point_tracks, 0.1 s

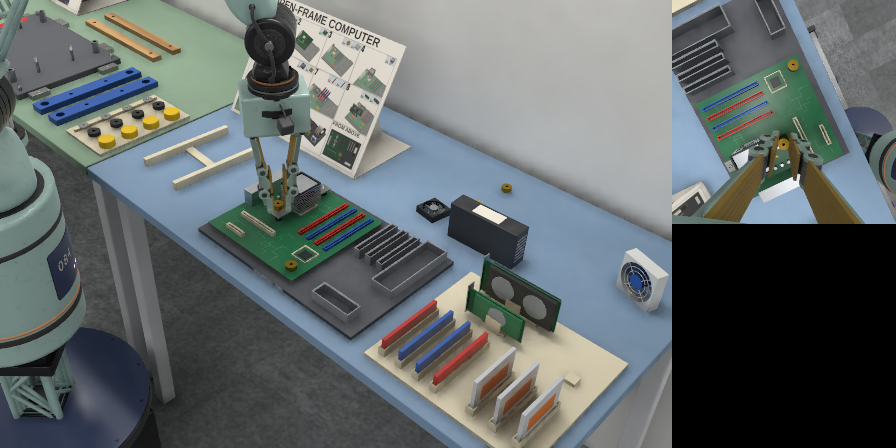R -111 -50 1514, -1 79 61, -98 11 -16, 19. Base. Camera 1744, 1 -79 -61
0: (275.0, 144.2, 1.441)
1: (287.4, 196.3, 1.517)
2: (267.2, 198.4, 1.511)
base: (0.000, 0.000, 0.000)

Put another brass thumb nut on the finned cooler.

0: (275.0, 146.0, 1.443)
1: (282.6, 198.5, 1.518)
2: (272.2, 199.6, 1.515)
